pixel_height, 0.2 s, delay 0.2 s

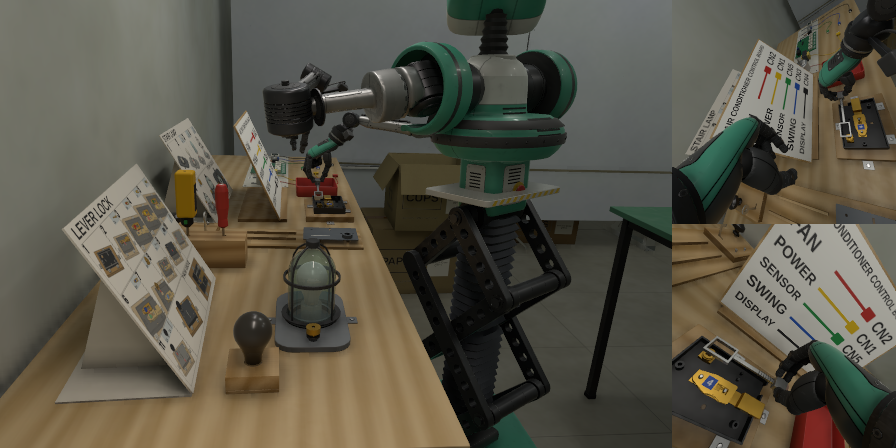R -46 387 1688, 0 100 9, -100 0 -8, 13, tips 14 34 124, 23 62 125, 6 62 125, -10 43 56, -22 42 51. L -99 247 1467, 0 100 0, 59 0 -81, 15, tips 15 -26 125, 15 -68 126, 6 -43 74, -10 -40 66, -21 -39 59. Base. Camera 488, 1 31 95, 100 -4 0

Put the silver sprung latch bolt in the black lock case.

R317179096494498501487t501517494i500491497m500490496r500499500l501500500 L297146241500500500501t500500500i500500500m500500500r500500500l500499499 B500500500
